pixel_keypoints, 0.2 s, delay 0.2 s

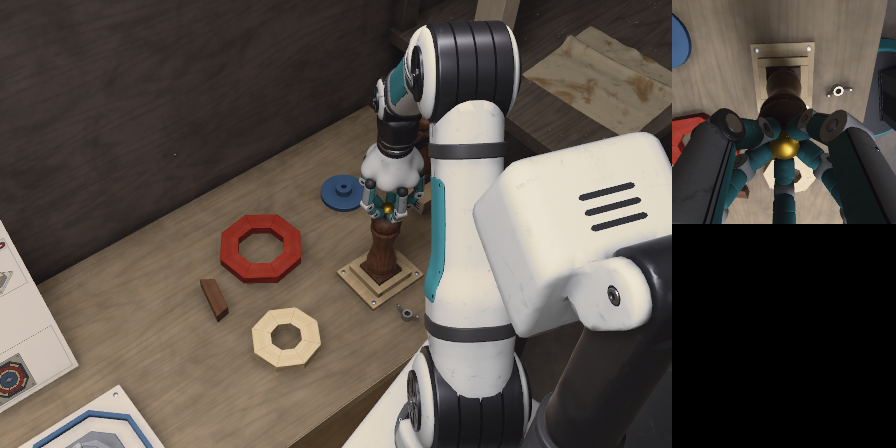R 91 -30 1459, -3 64 77, -29 73 -62, 20, tips 0 -18 146, 17 -6 146, 11 14 147, -10 14 146, -16 -5 147. Base. Camera 1311, 3 -64 -77

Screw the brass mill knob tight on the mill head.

R556402501556469495545476506t500511495i486506492m489487490r508487492l515504491 B500500500
